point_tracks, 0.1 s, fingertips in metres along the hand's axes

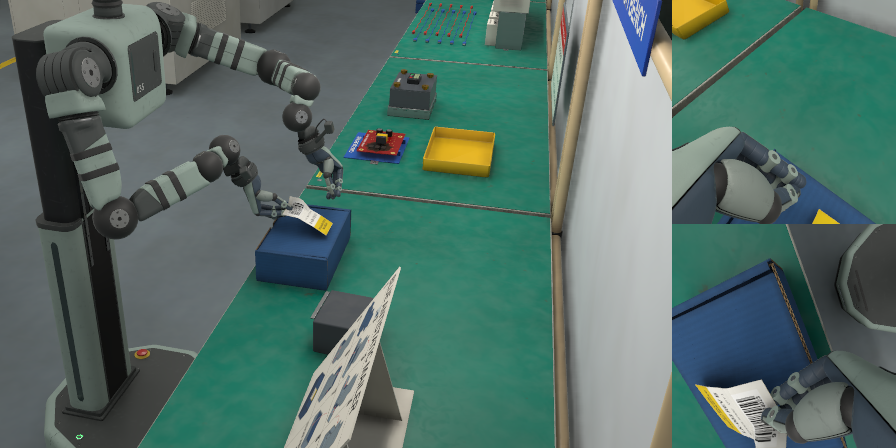R -114 -33 1785, 95 25 19, -31 84 44, 0, tips 13 34 104, 19 42 105, 3 44 105, -11 39 102. L -1 -74 1825, 14 96 -24, -57 -12 -82, 0, tips 10 -37 101, 19 -40 105, 3 -42 105, -10 -42 102. Base. Camera 940, 2 -88 -47
0: (236.4, 195.4, 1.762)
1: (287.6, 205.0, 1.780)
2: (285.2, 212.3, 1.789)
3 thumb: (0.013, 0.034, 0.104)
4 index: (0.019, 0.042, 0.105)
5 middle: (0.003, 0.044, 0.105)
6 ring: (-0.011, 0.039, 0.102)
10: (327.5, 145.0, 1.853)
11: (332.0, 191.4, 1.817)
12: (336.7, 192.7, 1.833)
13 thumb: (0.010, -0.037, 0.101)
14 index: (0.019, -0.040, 0.105)
15 middle: (0.003, -0.042, 0.105)
16 ring: (-0.010, -0.042, 0.102)
base: (0.000, 0.000, 0.000)

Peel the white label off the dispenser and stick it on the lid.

0: (235.9, 200.0, 1.766)
1: (287.0, 209.5, 1.785)
2: (284.6, 216.8, 1.794)
3 thumb: (0.015, 0.048, 0.099)
4 index: (0.017, 0.033, 0.101)
5 middle: (0.003, 0.040, 0.103)
6 ring: (-0.011, 0.038, 0.102)
10: (325.3, 150.5, 1.825)
11: (329.7, 197.8, 1.788)
12: (334.6, 199.1, 1.805)
13 thumb: (0.009, -0.038, 0.102)
14 index: (0.019, -0.039, 0.104)
15 middle: (0.003, -0.041, 0.105)
16 ring: (-0.010, -0.043, 0.102)
